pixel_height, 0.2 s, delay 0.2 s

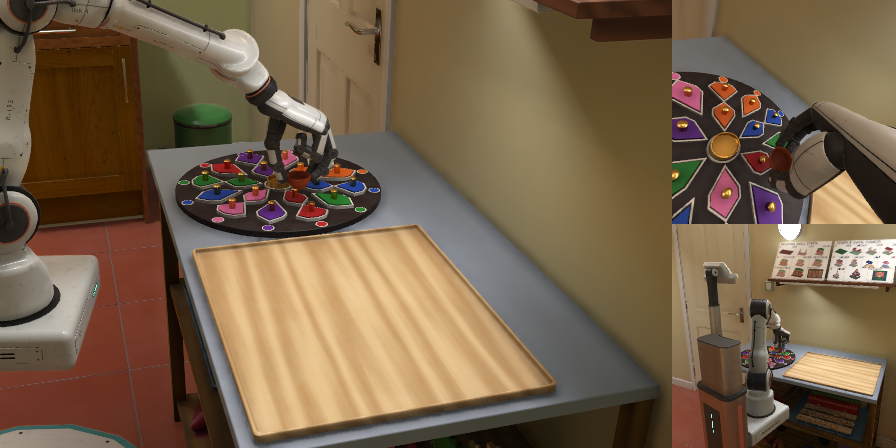R -59 702 1701, 1 100 -1, 94 -1 33, 42, tips 21 32 177, 33 95 178, 9 96 178, -14 61 80, -31 59 72. Base. Camera 789, 1 43 90, 100 -2 0

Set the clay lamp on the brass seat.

R281159082501500501485t501512498i499496499m500492497r500500500l501500500 B500500500
